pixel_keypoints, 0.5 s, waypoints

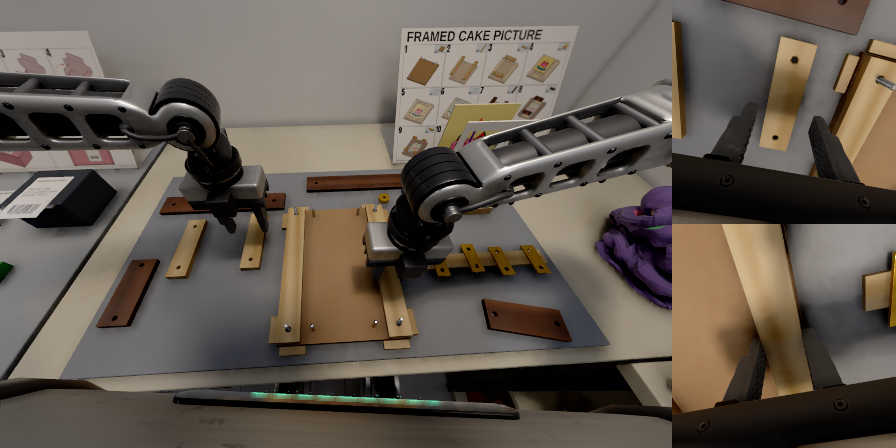R 93 87 397, -5 61 79, 100 -2 8, 35. L -166 2 422, 0 60 80, 100 -4 3, 51. Base. Head 2 53. Camera 405, 0 -60 -80

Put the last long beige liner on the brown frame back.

R572514499539572501563571499 L397457603435518580400520579 B500500500 E500500
